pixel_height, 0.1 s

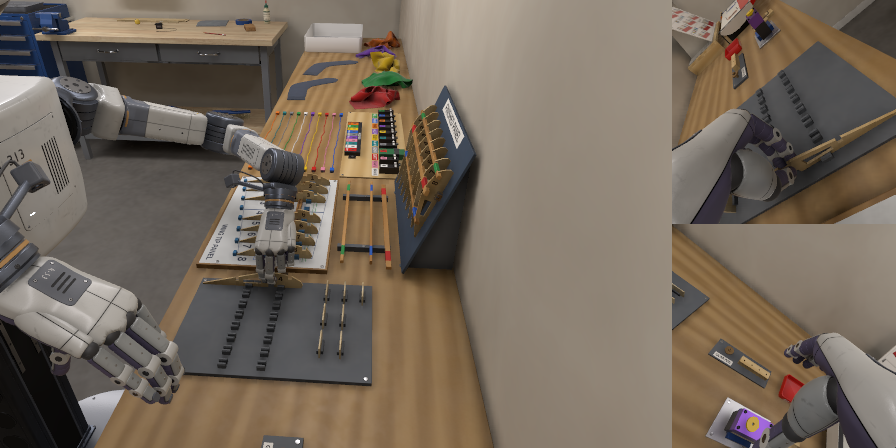R -218 383 328, 0 100 -1, 100 0 -7, 96, tips 15 -12 123, 21 106 124, 4 106 125, -13 107 122, -28 104 102. L -130 616 768, -1 100 -5, 7 5 100, 0, tips 15 -41 123, 24 -54 125, 6 -54 125, -10 -40 63, -21 -39 57. Base. Camera 646, 0 54 84, 100 -1 0

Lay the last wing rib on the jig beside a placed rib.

R115367263 L269274032500500500501t502488495i499507497m500507497r500500498l501499498 B500500500
